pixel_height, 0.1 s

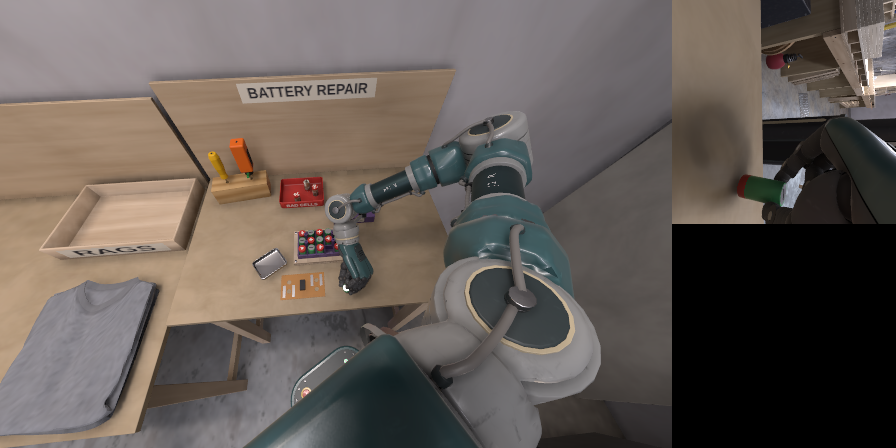R 31 604 195, -37 82 -44, 76 -1 -65, 9, tips 16 29 124, 16 60 126, 7 45 64, -10 42 57, -22 42 52. Base. Head -35 56. Camera 651, 0 83 56, 100 0 0

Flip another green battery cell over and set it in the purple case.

R347287043483500515491t501512496i501487496m500500499r500500499l500500499 B500500500 E501500
